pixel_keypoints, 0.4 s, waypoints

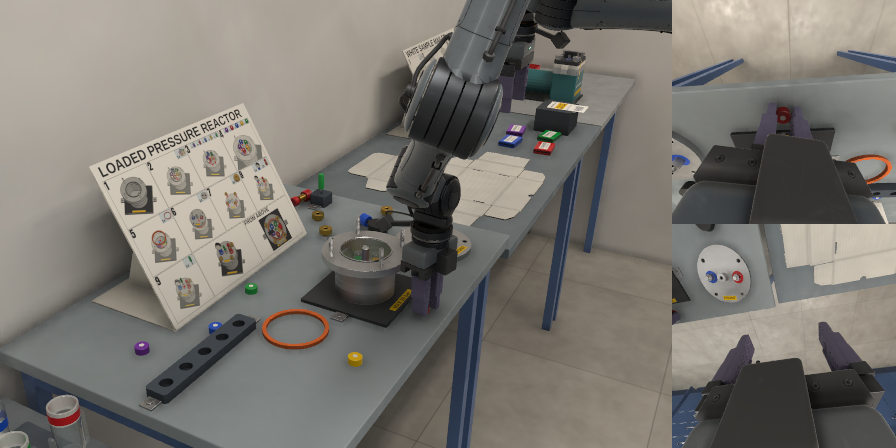R 355 -252 1490, -1 90 43, 47 -38 80, 94. L 156 138 1274, -1 90 43, -69 30 -66, 22. Base. Camera 1510, 1 -90 -43

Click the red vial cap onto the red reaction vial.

R679225500 L594513495583611497594600494 B500500500
